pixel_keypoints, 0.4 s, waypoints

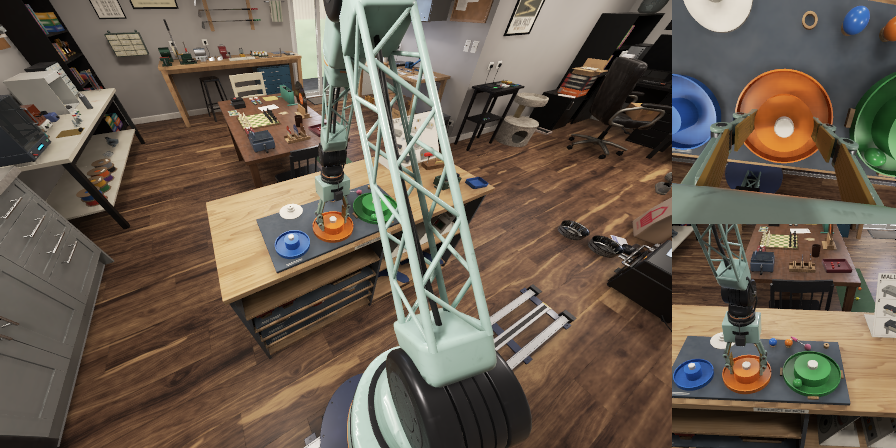R -14 -9 1032, 0 71 70, 89 -33 33, 101. Camera 773, 0 -71 -70

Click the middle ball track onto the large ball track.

R503448479492486483512474479
